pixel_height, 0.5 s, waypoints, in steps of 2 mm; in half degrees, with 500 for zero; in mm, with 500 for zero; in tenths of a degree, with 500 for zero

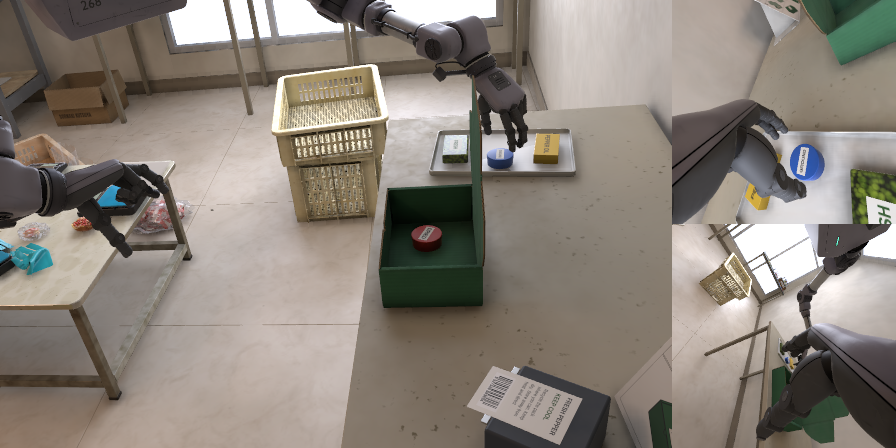R -362 498 837, 54 83 11, 28 -31 91, 96, tips 15 -13 123, 26 104 125, 5 106 125, -11 40 66, -27 37 60. L 270 644 1257, 13 99 6, -46 0 89, 74, tips 15 -2 125, 25 -92 126, 5 -92 126, -11 -40 66, -27 -38 60. Base. Camera 1512, -7 54 84, 99 13 0

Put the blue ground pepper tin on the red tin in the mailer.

R140217507t500501501i500501500m500499500r500500500l500500500 L500155411500500500501t500499500i500500500m500500500r500500500l500500500 B500500500
